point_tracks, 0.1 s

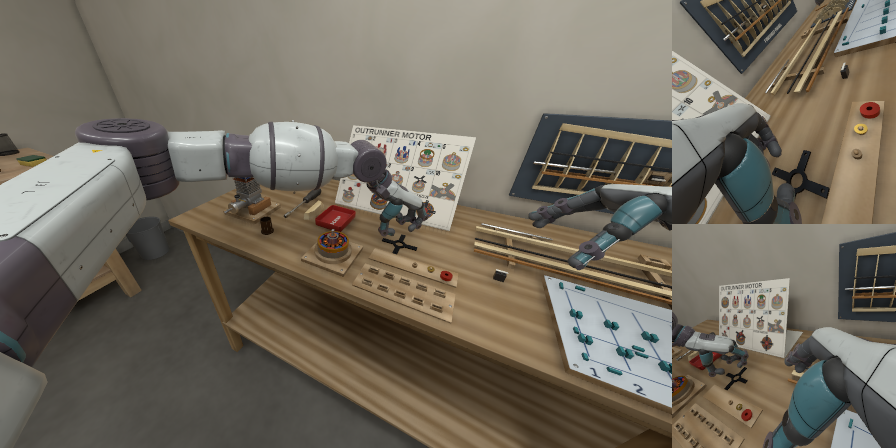R 414 21 449, -66 54 52, 24 -51 83, 119, tips 21 -14 152, 30 130 154, 6 130 155. L 189 25 703, 2 84 55, -95 19 -25, 26, tips 24 -26 133, 25 -90 135, 9 -54 93. Base. Head 29 32. Camera 436, 0 -84 -54
0: (642.6, 195.9, 0.386)
1: (579.5, 258.1, 0.391)
2: (539.7, 216.3, 0.506)
3: (0.021, -0.014, 0.152)
4: (0.030, 0.130, 0.154)
5: (0.006, 0.130, 0.155)
10: (405.3, 194.7, 0.638)
11: (392.5, 233.3, 0.697)
12: (406.5, 230.2, 0.709)
13: (0.024, -0.026, 0.133)
14: (0.025, -0.090, 0.135)
15: (0.009, -0.054, 0.093)
base: (0.000, 0.000, 0.000)
head: (0.498, 0.567)

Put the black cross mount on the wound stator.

0: (643.3, 196.0, 0.385)
1: (580.1, 258.3, 0.391)
2: (540.1, 216.3, 0.505)
10: (404.1, 201.6, 0.647)
11: (391.7, 239.1, 0.707)
12: (405.6, 235.8, 0.719)
13: (0.024, -0.025, 0.133)
head: (0.496, 0.567)
